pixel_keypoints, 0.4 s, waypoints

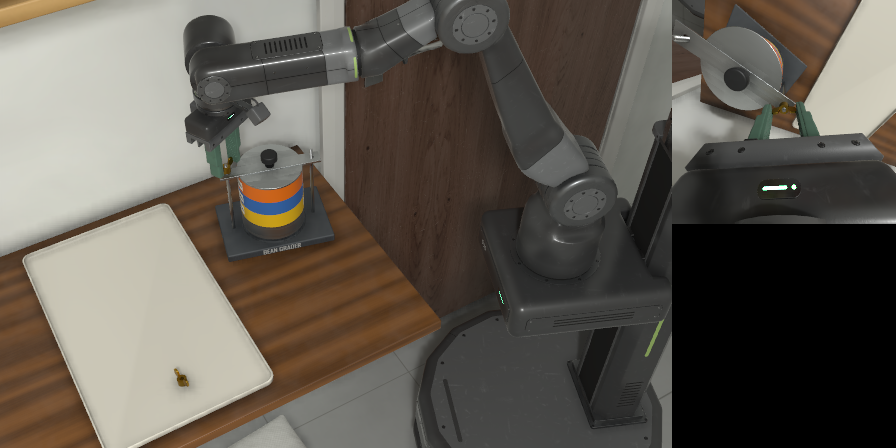R -181 -102 1430, 1 68 73, -54 62 -58, 34. Base. Camera 1140, -1 -69 -73

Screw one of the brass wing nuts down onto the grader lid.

R382323500402392502376425498 B500500500
